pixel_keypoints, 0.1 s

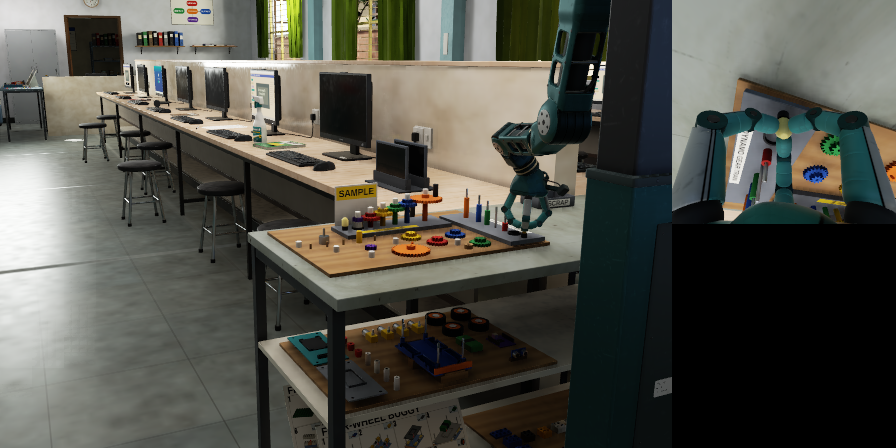R 478 16 1727, -4 97 25, -97 3 -26, 13, tips 0 -15 134, 13 7 135, -13 7 136. Base. Camera 1241, 0 -97 -24

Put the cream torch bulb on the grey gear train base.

R690440500689509497682508505t500505497i490494493m510495493 B500500500
